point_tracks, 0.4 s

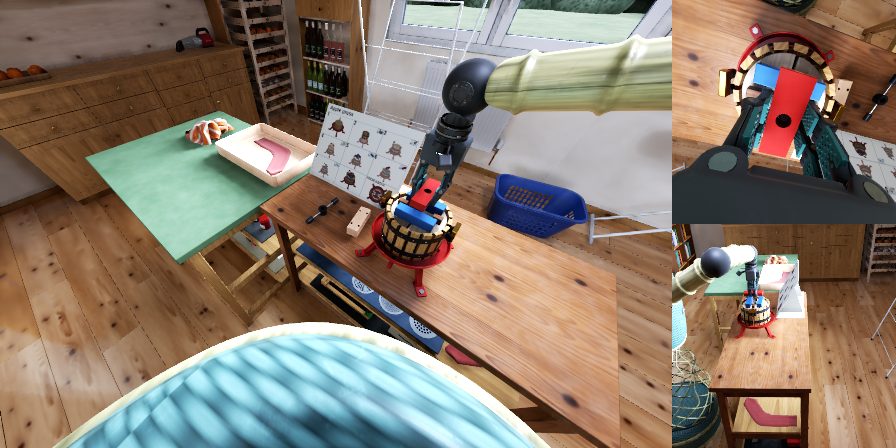R 229 -81 559, -1 67 75, -77 -48 41, 38. Camera 1375, 0 -67 -74
0: (444.7, 146.2, 0.470)
1: (437.7, 195.4, 0.547)
2: (415.9, 185.7, 0.571)

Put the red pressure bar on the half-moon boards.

0: (439.7, 159.4, 0.493)
1: (432.2, 204.1, 0.572)
2: (414.5, 195.9, 0.593)
